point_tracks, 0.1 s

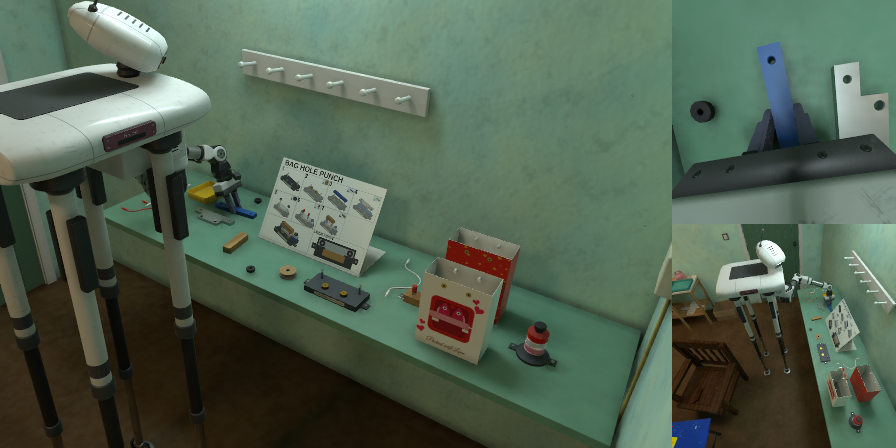R -388 -59 2199, 28 91 32, -46 42 -78, 27. Base. Camera 1834, 4 -87 -50
0: (224.2, 178.9, 2.161)
1: (238.5, 205.4, 2.217)
2: (231.2, 210.2, 2.180)
base: (0.000, 0.000, 0.000)

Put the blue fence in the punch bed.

0: (223.2, 175.1, 2.137)
1: (235.4, 202.8, 2.189)
2: (232.2, 205.0, 2.174)
